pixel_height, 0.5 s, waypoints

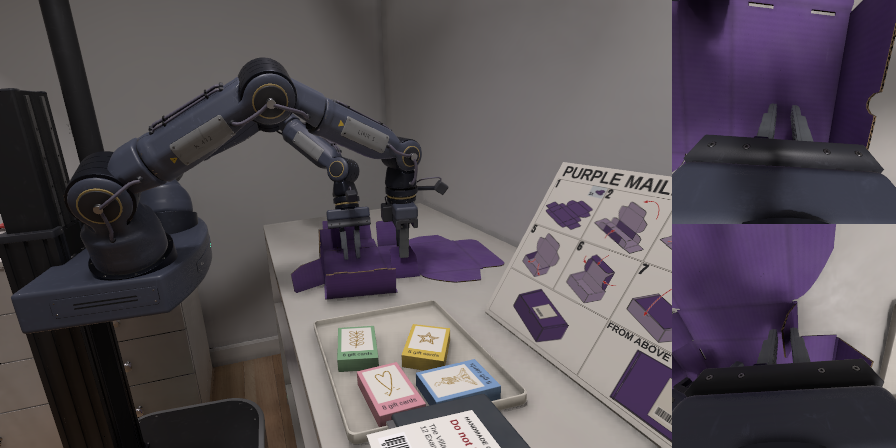R 128 325 877, 0 100 8, 5 8 -100, 18. L 12 370 991, 2 95 -32, -100 0 -6, 20. Base. Camera 387, -2 28 96, 100 8 0

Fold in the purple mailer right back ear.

R409250065487500499482 L351258007500501500500 B500500500
